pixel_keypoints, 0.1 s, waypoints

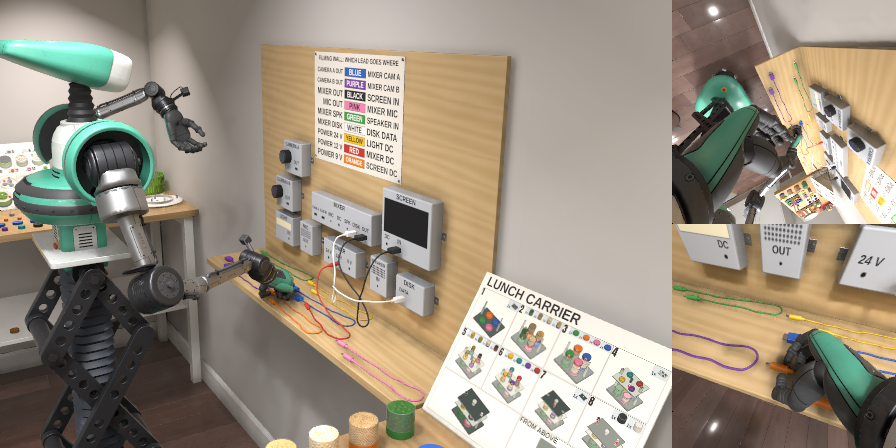R -181 207 1957, -26 69 67, 86 -15 49, 9, tips 18 30 106, 18 64 108, 7 43 74, -10 41 66, -21 39 60. L -416 -263 2101, 78 36 -51, 6 -85 -52, 20, tips 15 -29 124, 21 -64 125, 4 -65 125, -12 -65 122, -28 -67 109. Base. Camera 737, 1 -96 -28

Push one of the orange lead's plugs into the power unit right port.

R445567501433608502440606500t499504500i500495500m500500500r500500500l500501499 L341356500366366501366379499t500500500i500500500m500500500r500500500l500500500 B500501500
